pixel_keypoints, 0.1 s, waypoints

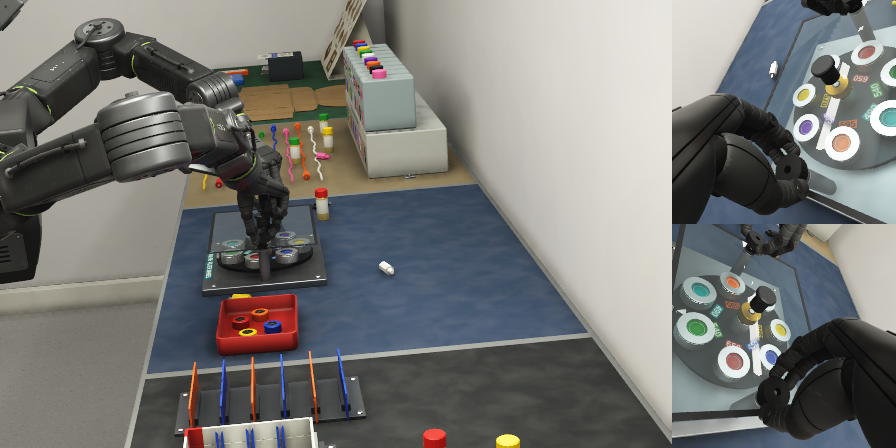R -115 16 1737, 7 95 29, 51 -29 81, 19, tips 13 23 104, 20 55 105, 5 55 104, -8 36 47, -18 35 42. L -130 -41 1927, 7 95 30, -81 -12 57, 18, tips 13 -23 104, 21 -53 105, 5 -55 105, -8 -36 47, -18 -35 43. Base. Camera 604, -7 -95 -29

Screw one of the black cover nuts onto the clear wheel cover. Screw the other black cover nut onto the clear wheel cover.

R418400500420515503429508497t500502500i500499500m500500500r500499500l501499501 L418359500419458498430461502t499498500i500500500m500500500r500501500l500501501 B500500500
